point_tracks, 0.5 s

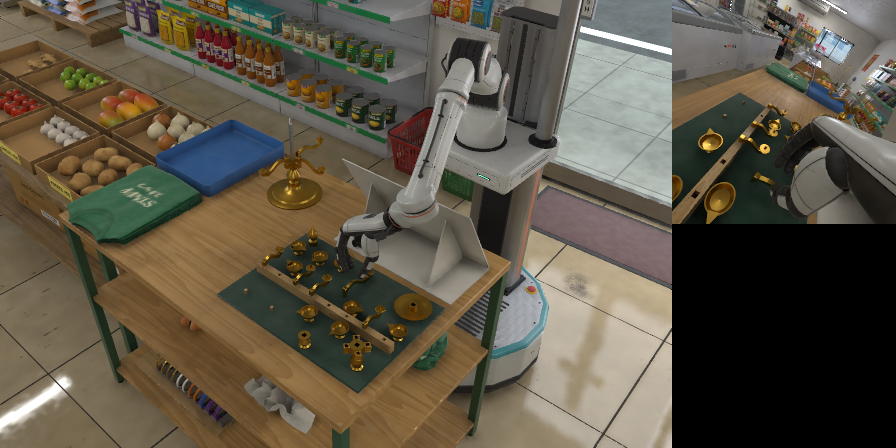R 50 117 1717, -11 84 53, -74 -43 51, 25, tips 21 43 176, 33 89 178, 9 91 178, -14 57 94, -30 56 84. Base. Camera 2041, -1 -79 -61
0: (359.9, 229.5, 1.652)
1: (360.5, 271.3, 1.705)
2: (347.4, 263.4, 1.728)
3: (0.021, 0.043, 0.176)
4: (0.033, 0.089, 0.178)
5: (0.009, 0.091, 0.178)
6: (-0.014, 0.057, 0.094)
7: (-0.030, 0.056, 0.084)
base: (0.000, 0.000, 0.000)

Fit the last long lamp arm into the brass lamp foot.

0: (358.0, 241.7, 1.670)
1: (357.6, 282.1, 1.725)
2: (346.7, 275.3, 1.744)
3: (0.022, 0.048, 0.177)
4: (0.033, 0.084, 0.178)
5: (0.009, 0.085, 0.178)
